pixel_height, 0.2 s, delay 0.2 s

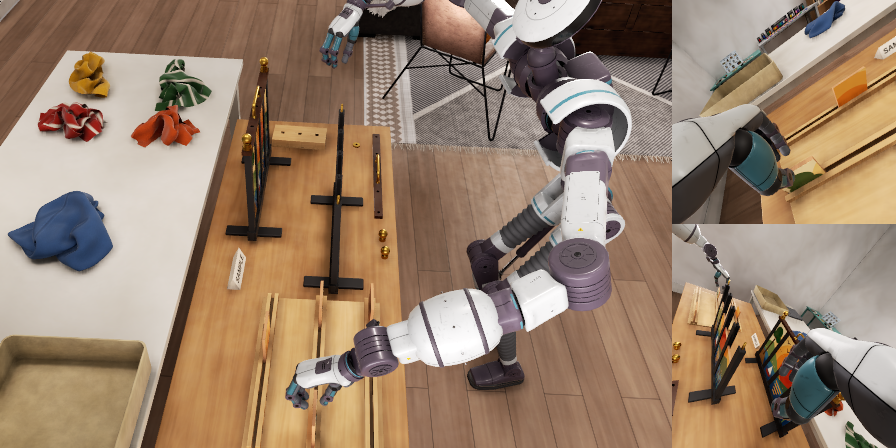R 51 1017 1893, -11 99 -13, -65 -17 -74, 41, tips 21 27 153, 30 88 155, 6 88 154. L 4 1311 839, -4 100 0, 100 4 -4, 24, tips 21 -36 153, 30 -80 155, 6 -80 154. Base. Camera 1453, 3 67 74, 100 -4 0

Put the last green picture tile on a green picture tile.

R338059436500500500501t500500500i500500500m500500501 L313405107500499500495t500496500i500501500m500501500 B500500500
